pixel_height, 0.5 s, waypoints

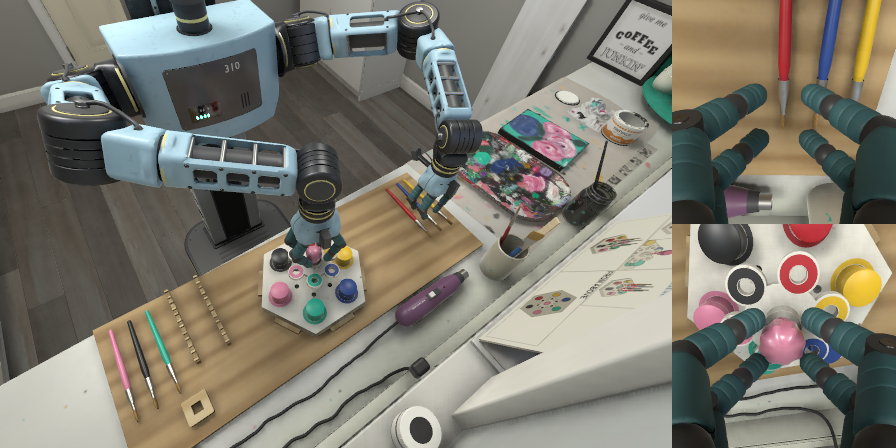R 1 578 346, 0 100 0, 92 0 39, 23, tips 19 -20 131, 19 19 131, -19 20 131, -19 -20 131. L 271 638 525, -1 100 0, 82 0 57, 22, tips 19 19 131, 19 -19 131, -19 -19 131, -19 19 131. Base. Camera 720, 6 81 58, 100 -7 0

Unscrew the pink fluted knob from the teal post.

R313251142500497500492t500504500i500495500m500495500r500505500 L423207081498501502528t500518500i500482500m500482500r500517500 B500500500
